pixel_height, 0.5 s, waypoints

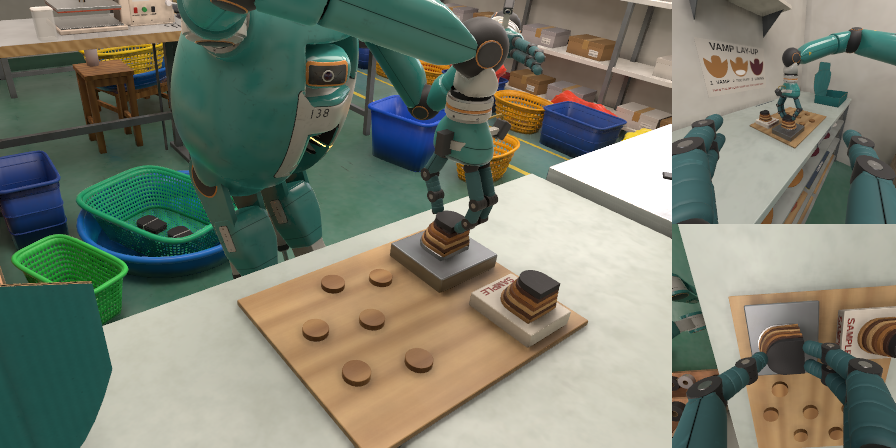R 187 386 675, 2 100 0, 57 -1 -82, 38, tips 0 -26 145, 12 28 146, -12 30 146. L 316 249 1018, -29 7 -95, -95 4 29, 126, tips 0 75 145, 12 -74 147, -12 -74 147. Base. Camera 482, 3 52 85, 100 -5 0

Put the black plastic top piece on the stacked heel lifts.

R450212095501501499505t500497500i500503500m500503500 L497059233 B499500500
